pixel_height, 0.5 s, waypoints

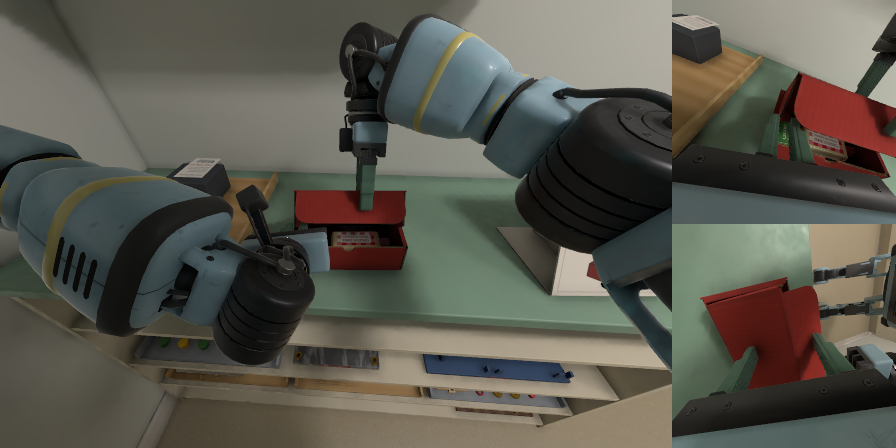R 50 233 350, -1 95 -32, -1 -32 -95, 77. L -69 270 300, -3 39 92, 99 -8 6, 14. Base. Camera 380, 0 65 76, 100 0 0

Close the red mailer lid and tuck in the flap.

R363195147500500500499 L242212150455510498516 B500500500
